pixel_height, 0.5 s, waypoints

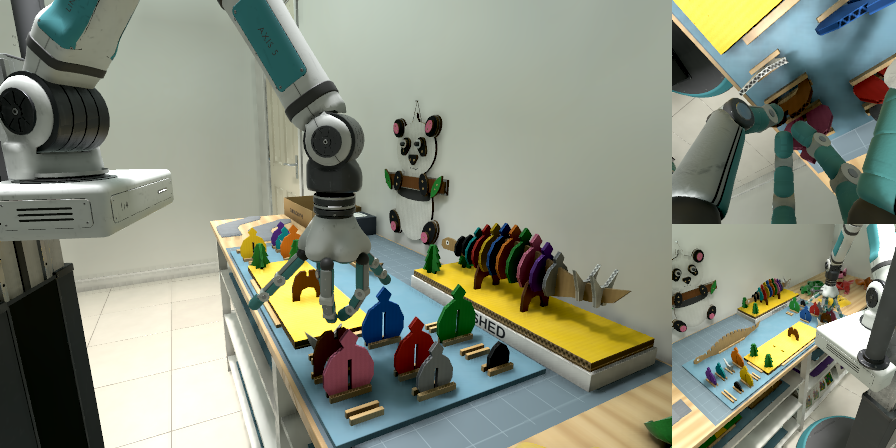R -6 251 515, -2 100 3, 41 4 -91, 14, tips 0 -15 147, 113 -36 129, 9 12 147, -9 12 147, -113 -37 129. Base. Camera 371, 0 22 97, 100 1 0

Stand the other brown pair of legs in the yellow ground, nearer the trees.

R335323100499500500499t500500499i500500500m500499500r499500500l500500500 B499500500
